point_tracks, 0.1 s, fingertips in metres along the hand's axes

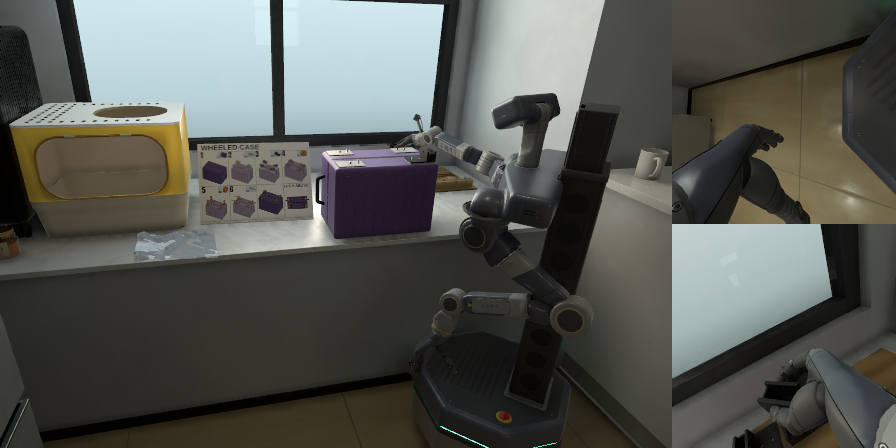R 300 -377 2232, -80 33 51, 39 -36 85, 28, tips 14 24 124, 23 66 125, 6 67 125, -10 43 56, -22 42 51. L 298 445 1378, 22 97 -5, 80 -21 -56, 96, tips 15 12 123, 21 -106 124, 4 -106 125, -13 -107 122, -28 -104 102. Base. Camera 1392, 3 -91 -41
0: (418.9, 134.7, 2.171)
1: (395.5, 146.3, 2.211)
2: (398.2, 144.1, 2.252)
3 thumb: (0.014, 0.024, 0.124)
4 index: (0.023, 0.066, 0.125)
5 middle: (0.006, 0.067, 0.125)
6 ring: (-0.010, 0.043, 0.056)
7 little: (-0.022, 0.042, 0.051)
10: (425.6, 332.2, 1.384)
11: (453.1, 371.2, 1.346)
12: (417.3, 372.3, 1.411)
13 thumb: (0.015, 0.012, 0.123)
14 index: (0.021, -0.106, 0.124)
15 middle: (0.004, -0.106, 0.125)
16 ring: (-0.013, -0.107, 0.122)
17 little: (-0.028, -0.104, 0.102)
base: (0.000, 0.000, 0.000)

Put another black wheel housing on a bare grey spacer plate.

0: (412.3, 131.5, 2.145)
1: (389.1, 144.2, 2.170)
2: (389.6, 142.5, 2.200)
3 thumb: (0.018, 0.053, 0.115)
4 index: (0.022, 0.052, 0.121)
5 middle: (0.005, 0.054, 0.120)
6 ring: (-0.011, 0.043, 0.056)
7 little: (-0.021, 0.042, 0.051)
